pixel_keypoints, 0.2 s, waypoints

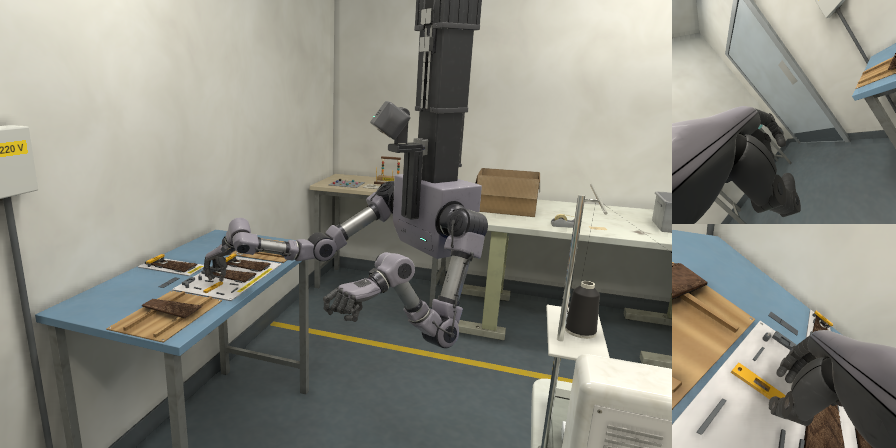R -451 200 1931, -1 96 28, -91 -13 39, 29, tips 15 25 124, 22 69 125, 5 69 125, -11 40 66, -27 38 59. L 4 260 1407, -43 90 4, 78 35 52, 23, tips 15 -20 108, 23 -72 109, 5 -44 74, -11 -40 66, -27 -37 60. Base. Camera 773, 1 -96 -28

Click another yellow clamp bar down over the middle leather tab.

R379539502386585502375581502t500500500i500500500m500500500r500500500l500500499 L519581500507644501493637498t500500500m500500500r500500499l500500500 B500500500
